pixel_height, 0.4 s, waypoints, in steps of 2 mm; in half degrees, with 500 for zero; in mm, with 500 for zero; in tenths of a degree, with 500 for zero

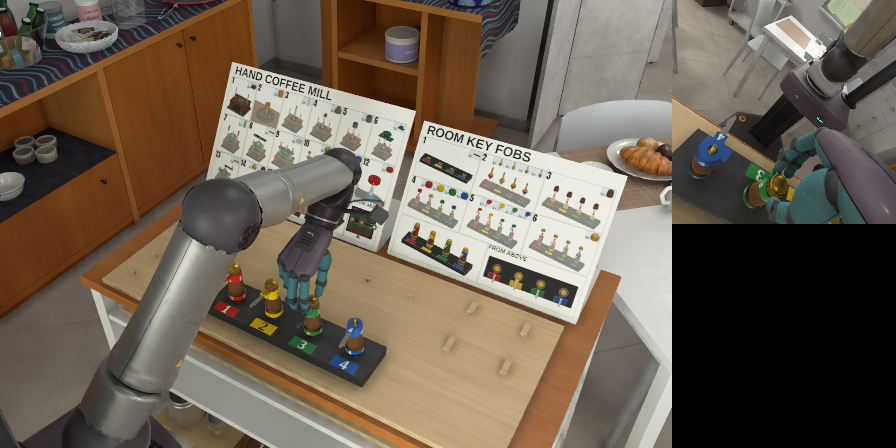R -56 836 863, 0 100 0, -56 0 -83, 29, tips 15 25 124, 23 69 125, 7 69 126, -10 40 66, -21 39 60. Base. Camera 1783, -1 61 79, 100 1 0

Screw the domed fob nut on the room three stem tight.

R311297473500502500494t500501500i500498500m500497499r500500500l500500500 B500500500
